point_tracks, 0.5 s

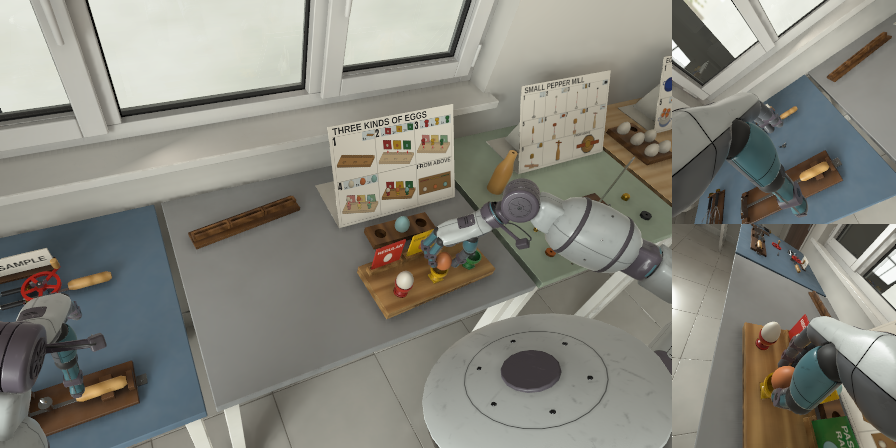R 281 95 1175, -10 66 75, -99 -11 -4, 34, tips 21 29 153, 30 83 155, 6 84 154. L -448 213 769, -10 66 75, 41 71 -57, 119, tips 21 14 152, 30 -130 154, 6 -130 154. Base. Camera 1022, 10 -66 -75
0: (457.3, 229.8, 1.085)
1: (453.4, 260.6, 1.176)
2: (433.0, 258.5, 1.173)
3: (0.021, 0.029, 0.153)
4: (0.030, 0.083, 0.155)
5: (0.006, 0.084, 0.154)
10: (45.2, 312.1, 0.680)
11: (75.0, 385.4, 0.730)
12: (68.7, 314.1, 0.809)
13: (0.021, 0.014, 0.152)
14: (0.030, -0.130, 0.154)
15: (0.006, -0.130, 0.154)
base: (0.000, 0.000, 0.000)

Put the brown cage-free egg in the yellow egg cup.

0: (456.2, 232.9, 1.093)
1: (449.3, 263.0, 1.184)
2: (434.5, 261.4, 1.182)
3: (0.022, 0.042, 0.151)
4: (0.029, 0.074, 0.153)
5: (0.006, 0.081, 0.153)
